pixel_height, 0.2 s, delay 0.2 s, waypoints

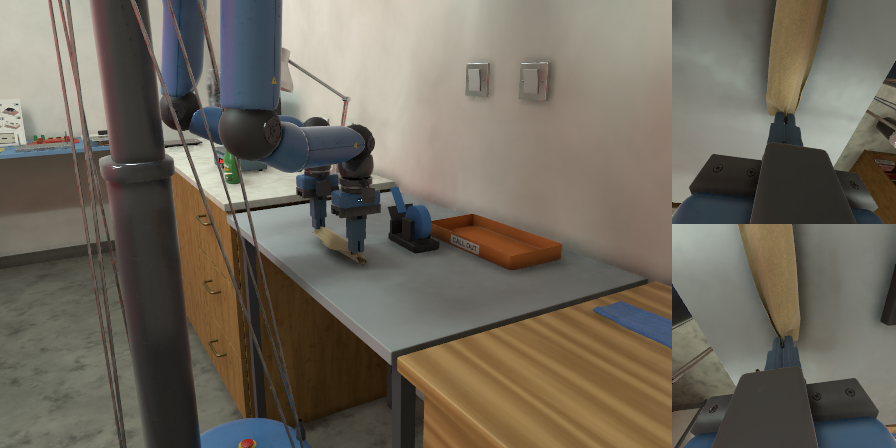R 34 381 1130, -1 100 0, 90 1 43, 4. L -53 382 1314, -1 100 0, -91 -1 -42, 3. Base. Camera 426, -1 28 96, 100 2 0

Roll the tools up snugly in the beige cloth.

R361240053494500511502 L322218053495500511502 B500501500
